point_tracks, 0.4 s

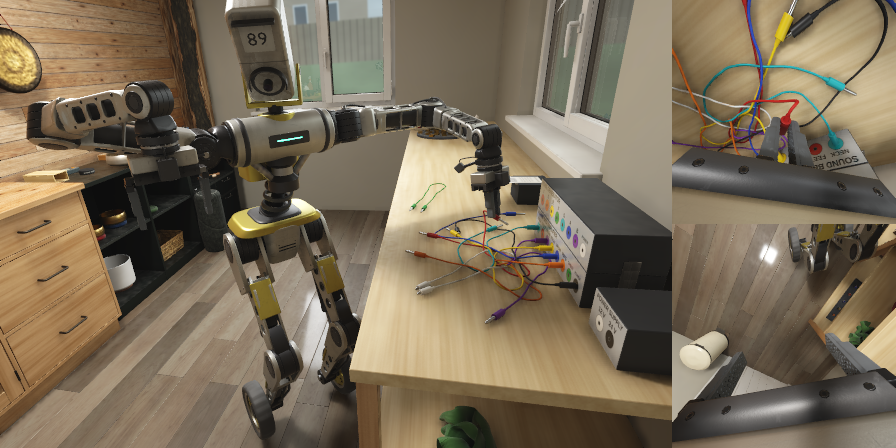R -303 -18 734, 6 92 38, 85 -25 47, 110. L 439 -32 1073, 18 96 22, 81 -27 52, 13. Base. Camera 507, -6 -92 -38
0: (160.5, 151.0, 0.687)
1: (138.4, 222.2, 0.703)
2: (209.7, 205.7, 0.764)
10: (488.7, 168.7, 1.046)
11: (496.2, 209.9, 1.081)
12: (489.2, 212.9, 1.064)
base: (0.000, 0.000, 0.000)

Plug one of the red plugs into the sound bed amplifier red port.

0: (160.5, 151.1, 0.687)
1: (138.4, 222.3, 0.703)
2: (209.6, 205.7, 0.764)
10: (492.0, 175.2, 1.044)
11: (507.3, 212.7, 1.078)
12: (507.7, 215.3, 1.061)
